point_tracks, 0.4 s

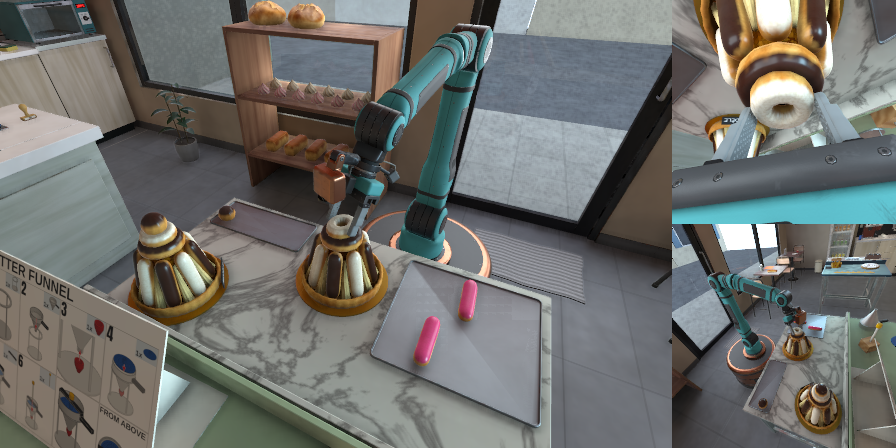R 14 -3 771, -34 87 35, 61 49 -62, 66. Camera 1444, 0 -78 -62
0: (360.1, 172.9, 0.729)
1: (329.6, 212.8, 0.798)
2: (353.1, 231.0, 0.744)

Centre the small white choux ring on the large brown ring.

0: (360.2, 173.1, 0.729)
1: (326.4, 210.4, 0.806)
2: (357.1, 234.2, 0.736)
